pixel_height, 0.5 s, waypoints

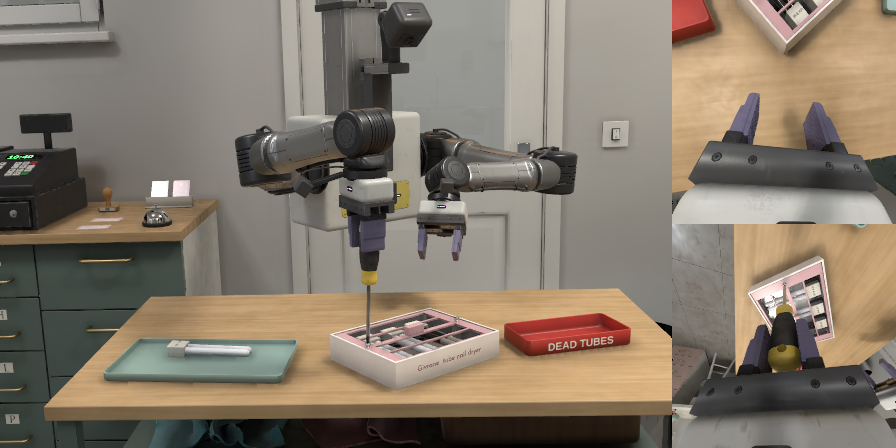R 40 274 1236, 0 100 0, -40 0 92, 31. L 194 370 1553, -19 76 -62, -96 -1 28, 56. Base. Camera 496, -1 19 98, 100 3 0

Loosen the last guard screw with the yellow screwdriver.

R366241219499381499490 L438250126 B500500500
